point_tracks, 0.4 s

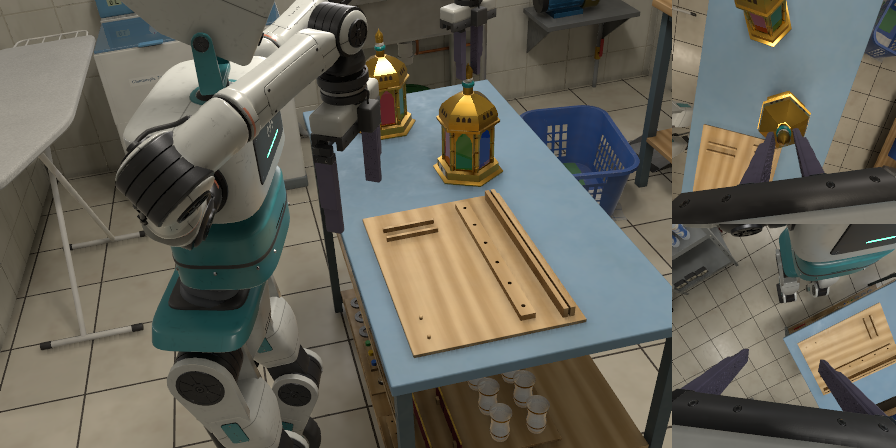R 28 -39 1050, 10 81 58, 43 -56 71, 128. L 311 -360 1667, 11 81 58, 82 -40 40, 33. Base. Camera 982, -10 -81 -58
0: (346.5, 124.8, 0.980)
1: (332.5, 224.9, 0.998)
2: (373.4, 171.2, 1.102)
10: (467.3, 20.6, 1.598)
11: (475.7, 66.7, 1.678)
12: (458.7, 73.8, 1.656)
base: (0.000, 0.000, 0.000)

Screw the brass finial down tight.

0: (346.5, 124.9, 0.980)
1: (332.5, 224.9, 0.998)
2: (373.4, 171.3, 1.102)
10: (467.4, 20.6, 1.597)
11: (473.7, 67.5, 1.676)
12: (460.0, 73.0, 1.658)
